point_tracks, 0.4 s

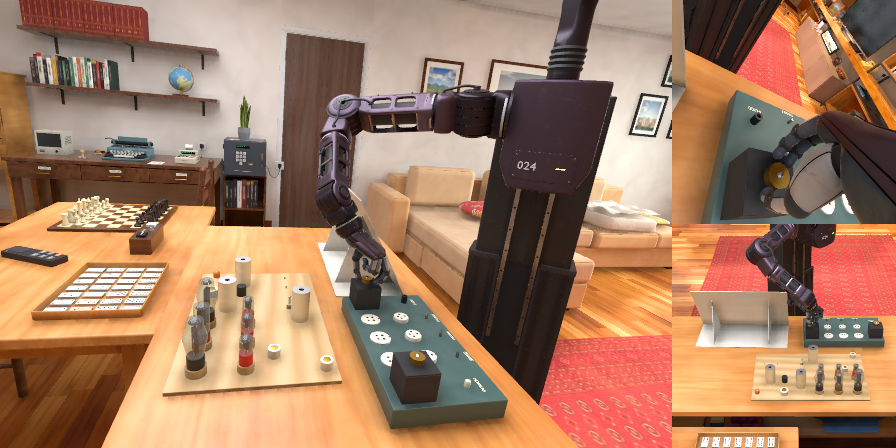R 75 124 843, -9 96 28, 95 16 -25, 29, tips 13 18 104, 20 59 105, 5 60 105, -8 34 53, -18 33 46. Base. Camera 1259, 8 -96 -28
0: (373.3, 227.3, 0.810)
1: (357.0, 274.6, 0.850)
2: (377.7, 278.8, 0.837)
3: (0.013, 0.018, 0.104)
4: (0.020, 0.059, 0.105)
5: (0.005, 0.060, 0.105)
6: (-0.008, 0.034, 0.053)
7: (-0.018, 0.033, 0.046)
base: (0.000, 0.000, 0.000)

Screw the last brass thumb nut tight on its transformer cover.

0: (373.5, 227.2, 0.810)
1: (357.4, 276.9, 0.837)
2: (377.3, 276.4, 0.849)
3: (0.013, 0.019, 0.104)
4: (0.021, 0.059, 0.105)
6: (-0.008, 0.033, 0.055)
7: (-0.017, 0.032, 0.049)
